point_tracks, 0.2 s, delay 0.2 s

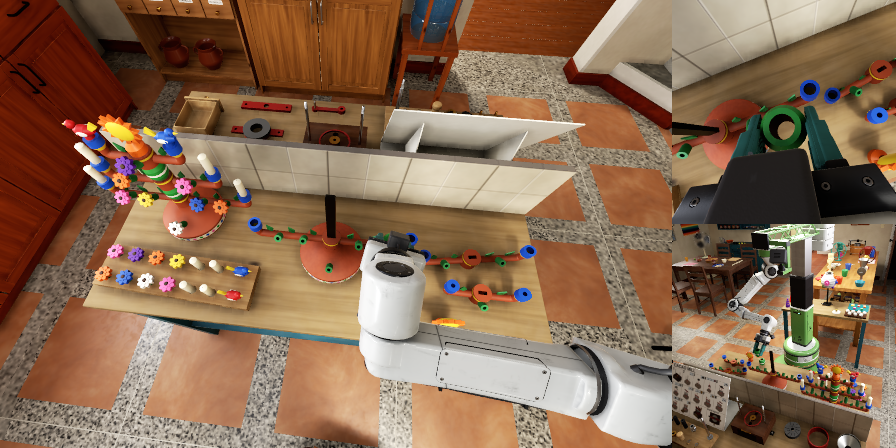R 112 41 559, 20 -20 96, 95 28 -14, 45. Base. Head 20 63. Camera 720, 0 -45 -89
0: (391.0, 264.9, 0.444)
1: (375.7, 239.2, 0.563)
2: (407.9, 248.6, 0.554)
base: (0.000, 0.000, 0.000)
head: (0.352, 1.100)

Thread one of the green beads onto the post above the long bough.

0: (388.2, 210.3, 0.399)
1: (369.6, 197.5, 0.518)
2: (398.2, 202.1, 0.514)
